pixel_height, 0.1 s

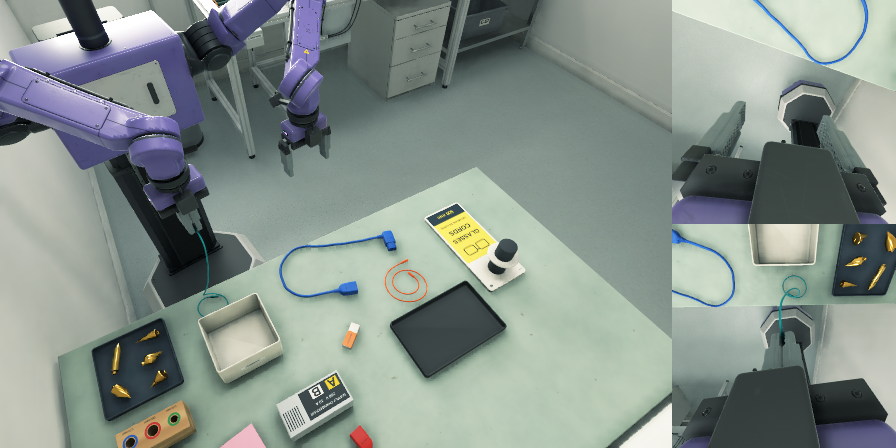R -289 635 505, 1 100 0, -77 0 -64, 5. L -71 672 731, 0 100 0, -80 0 -60, 94. Base. Camera 921, 0 78 62, 100 0 0

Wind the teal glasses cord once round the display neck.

R176199357500483501495 L306160248
